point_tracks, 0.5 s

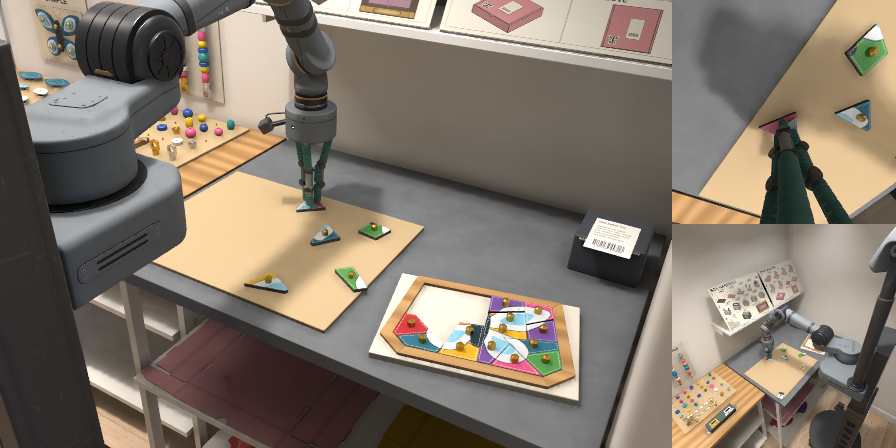R -52 -57 1353, -2 86 50, 75 35 -57, 11. Base. Camera 666, 1 -86 -50
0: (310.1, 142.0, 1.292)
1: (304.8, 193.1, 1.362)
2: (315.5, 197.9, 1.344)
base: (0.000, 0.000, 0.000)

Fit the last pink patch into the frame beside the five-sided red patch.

0: (312.0, 129.1, 1.269)
1: (308.6, 182.8, 1.334)
2: (315.8, 185.7, 1.323)
